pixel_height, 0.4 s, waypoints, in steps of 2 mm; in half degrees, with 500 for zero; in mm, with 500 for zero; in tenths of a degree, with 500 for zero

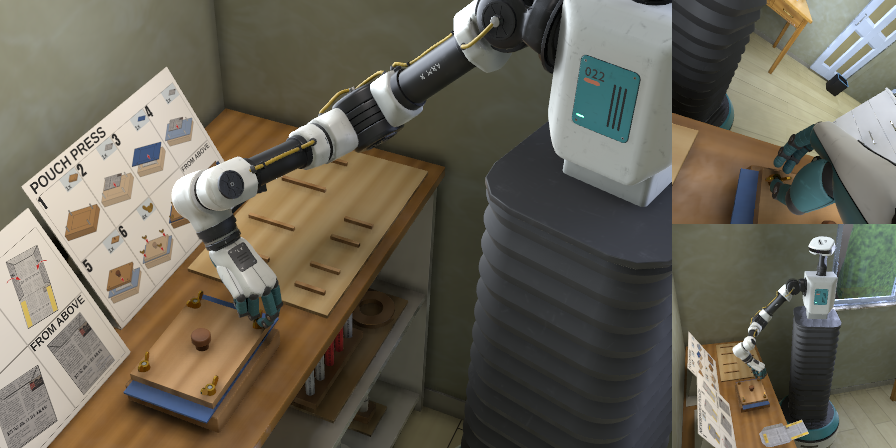R -141 1131 1153, 0 100 0, 70 0 -71, 14, tips 15 34 124, 23 62 125, 6 62 125, -10 40 66, -22 39 59. Base. Camera 2001, -1 63 77, 100 1 0

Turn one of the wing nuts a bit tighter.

R258314431500516500504t500497501i501501501m500501501l500500500 B500500500
